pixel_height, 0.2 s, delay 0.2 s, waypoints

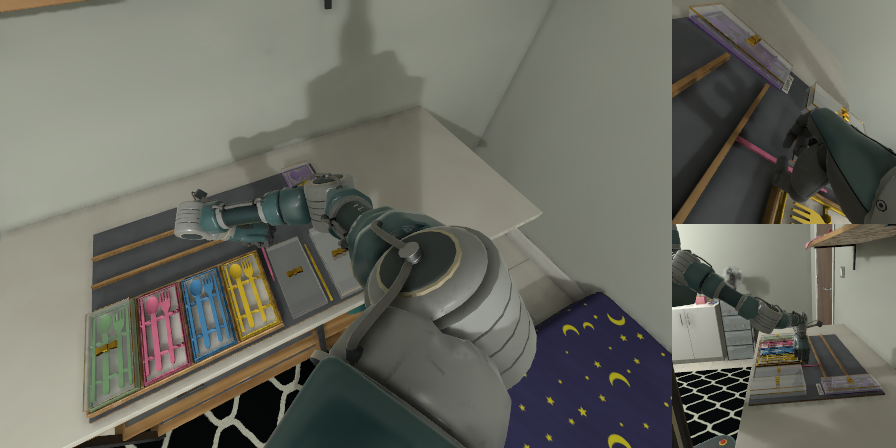R -215 682 411, 5 100 2, 91 -5 42, 4, tips 17 33 106, 18 61 108, 6 43 74, -10 40 66, -21 39 60. Base. Head -56 55. Camera 715, 0 82 57, 100 0 0

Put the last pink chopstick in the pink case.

R261241033500500500501t500500500i500501499m501500501r500500499l500500500 B500500500 E501500
